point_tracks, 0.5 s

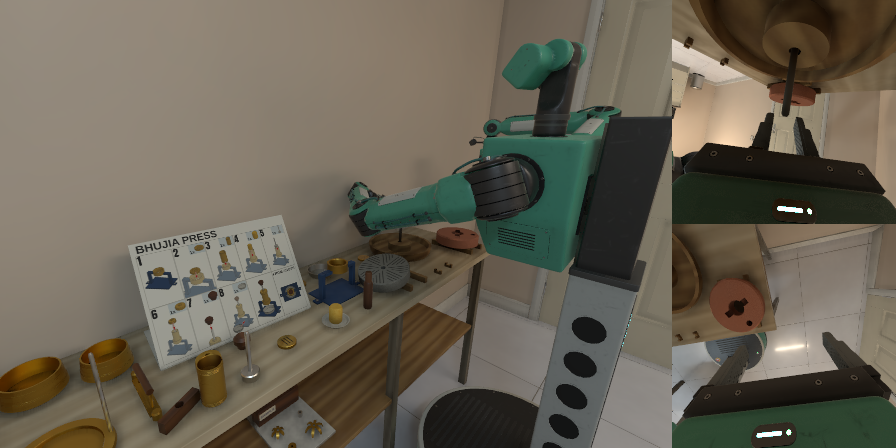R 682 -218 1492, 0 96 30, 71 -21 67, 110. L 271 -31 1408, 86 47 19, -4 -30 95, 30. Base. Camera 550, 0 -95 -30
0: (489.5, 147.6, 1.456)
1: (479.8, 176.4, 1.448)
2: (491.5, 173.2, 1.535)
10: (375.0, 202.0, 1.386)
11: (397.3, 214.0, 1.432)
12: (399.9, 217.3, 1.384)
base: (0.000, 0.000, 0.000)

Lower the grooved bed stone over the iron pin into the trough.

0: (489.5, 147.7, 1.455)
1: (479.9, 176.5, 1.448)
2: (491.5, 173.2, 1.535)
10: (375.4, 190.5, 1.371)
11: (397.9, 203.0, 1.417)
12: (400.6, 205.9, 1.370)
